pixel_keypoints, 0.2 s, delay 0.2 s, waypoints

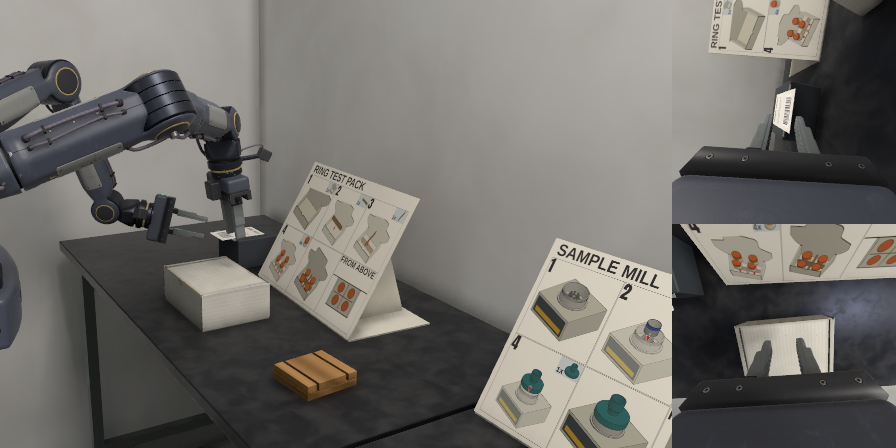R -209 12 1555, 10 94 33, 53 23 -81, 35. L -329 8 1822, 95 22 21, -24 97 5, 31. Base. Camera 587, 2 -97 -26

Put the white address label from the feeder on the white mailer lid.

R391425500 L316489502363521500367490498 B500500500
